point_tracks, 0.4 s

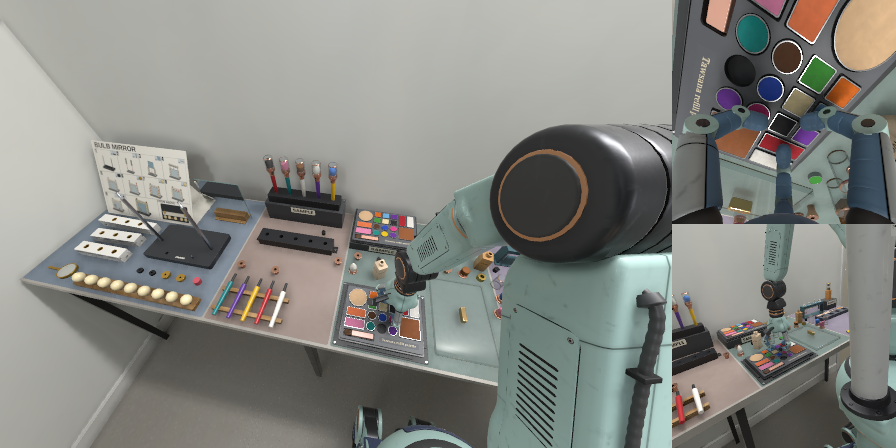R 179 259 690, 0 66 75, 20 -74 65, 38, tips 0 -27 133, 24 14 133, -23 13 132. Base. Camera 713, 0 -66 -75
0: (401.7, 290.0, 0.600)
1: (392.6, 316.6, 0.671)
2: (393.3, 298.0, 0.709)
3: (0.000, -0.027, 0.133)
4: (0.024, 0.014, 0.133)
5: (-0.023, 0.013, 0.132)
base: (0.000, 0.000, 0.000)

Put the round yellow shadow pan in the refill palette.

0: (426.0, 290.3, 0.560)
1: (413.6, 318.5, 0.631)
2: (413.1, 298.6, 0.669)
4: (0.023, 0.014, 0.133)
5: (-0.023, 0.014, 0.133)
